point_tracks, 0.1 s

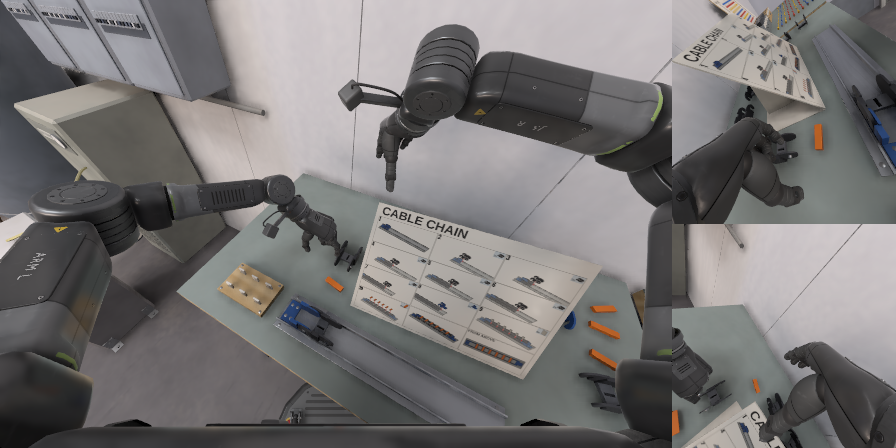R 105 -118 477, 0 67 74, 0 -74 67, 96, tips 15 -12 123, 21 106 124, 4 106 125, -13 107 122, -28 104 102. L -39 76 650, 0 67 74, -98 -13 12, 47, tips 15 -4 124, 15 -90 126, 6 -44 74, -10 -40 66, -21 -39 59. Base. Head 0 48. Camera 622, 0 -67 -74
0: (396.2, 107.4, 0.388)
1: (389.3, 184.4, 0.438)
2: (381.1, 152.4, 0.516)
3: (0.015, -0.012, 0.123)
4: (0.021, 0.106, 0.124)
5: (0.004, 0.106, 0.125)
6: (-0.013, 0.107, 0.122)
7: (-0.028, 0.104, 0.102)
10: (319.2, 221.4, 0.560)
11: (309.9, 247.9, 0.653)
12: (332.8, 251.4, 0.646)
13: (0.015, -0.004, 0.124)
14: (0.015, -0.090, 0.126)
15: (0.006, -0.044, 0.074)
16: (-0.010, -0.040, 0.066)
17: (-0.021, -0.039, 0.059)
base: (0.000, 0.000, 0.000)
head: (-0.001, 0.837)

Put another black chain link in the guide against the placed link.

0: (396.5, 107.6, 0.388)
1: (389.5, 184.6, 0.439)
2: (381.2, 152.5, 0.516)
10: (335.9, 217.2, 0.573)
11: (325.1, 242.2, 0.670)
12: (346.5, 248.8, 0.654)
17: (-0.021, -0.040, 0.058)
head: (0.001, 0.837)
